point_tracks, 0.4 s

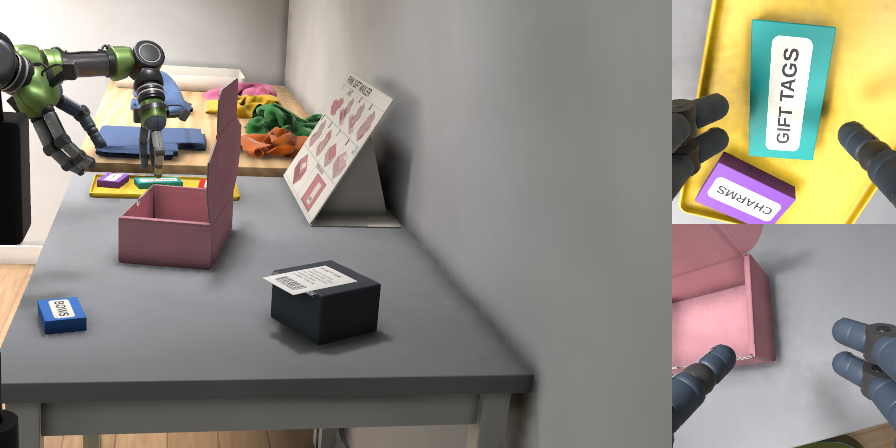R -380 -112 1357, 57 73 38, -8 51 -86, 59, tips 0 -39 146, 12 37 146, -12 38 147. L -409 -129 1978, -4 95 29, 40 29 -87, 68, tips 0 43 145, 12 -42 146, -12 -42 146. Base. Camera 1284, 7 -96 -28
0: (33.5, 88.9, 1.311)
1: (96.3, 138.9, 1.391)
2: (79.9, 161.6, 1.323)
3: (0.000, -0.039, 0.146)
4: (0.012, 0.037, 0.146)
5: (-0.012, 0.038, 0.147)
10: (151.8, 112.4, 1.942)
11: (157.2, 170.0, 1.939)
12: (148.6, 161.1, 2.016)
13: (0.000, 0.043, 0.145)
14: (0.012, -0.042, 0.146)
15: (-0.012, -0.042, 0.146)
base: (0.000, 0.000, 0.000)

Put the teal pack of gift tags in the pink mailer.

0: (32.7, 88.7, 1.311)
1: (95.7, 138.6, 1.391)
2: (79.2, 161.4, 1.323)
4: (0.012, 0.038, 0.147)
10: (152.5, 123.5, 1.950)
11: (156.9, 181.0, 1.946)
12: (148.4, 171.7, 2.022)
